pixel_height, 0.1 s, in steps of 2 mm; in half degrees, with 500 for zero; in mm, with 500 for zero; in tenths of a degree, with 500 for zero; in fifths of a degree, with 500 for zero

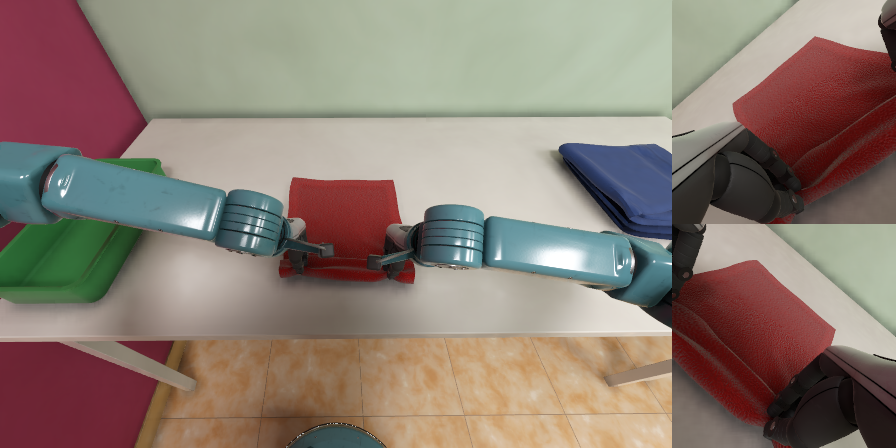R 106 458 270, -8 99 -12, 0 12 99, 1, tips 14 36 125, 21 53 126, 4 52 125. L -70 449 275, 8 98 -16, 0 -16 -99, 1, tips 14 -38 125, 21 -54 126, 4 -55 126. Base. Head 0 50. Camera 1292, 0 77 64, 100 0 0

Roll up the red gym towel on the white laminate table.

R389263420486500500499t503519493i499488495m500497499 L299258424487500500499t502482494i499510496m501506498 B500500500
